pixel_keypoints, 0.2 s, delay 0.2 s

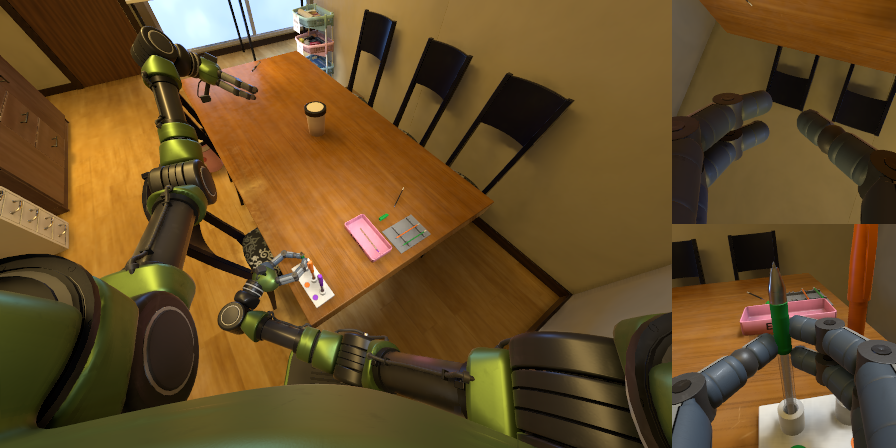R -108 112 699, 87 -41 26, 49 74 -47, 5, tips 0 -12 144, 12 10 147, -12 10 146. L -264 -414 697, 85 18 50, -30 -63 72, 17, tips 0 18 145, 12 -16 147, -12 -17 147. Base. Camera 741, 0 -54 -84

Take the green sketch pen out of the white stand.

R427577485463546483465553489t500515493i500486494m500488495 L371271500415299505415303495t500499500i500501500m500500500 B500500500
